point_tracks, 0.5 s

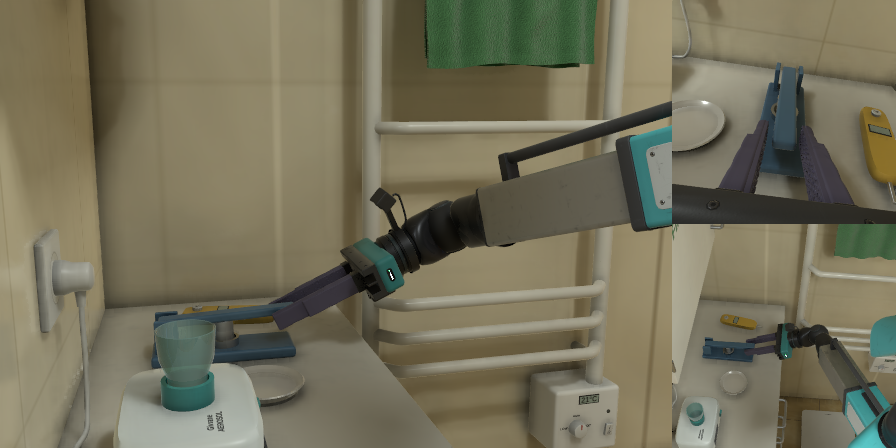R -76 124 908, -89 45 -12, -22 -17 96, 36. Camera 331, 0 -99 -17
0: (356.6, 272.7, 0.923)
1: (283.0, 318.5, 0.881)
2: (277.4, 306.3, 0.935)

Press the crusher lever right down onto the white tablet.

0: (367.5, 264.0, 0.924)
1: (296.1, 312.3, 0.872)
2: (287.4, 295.9, 0.948)
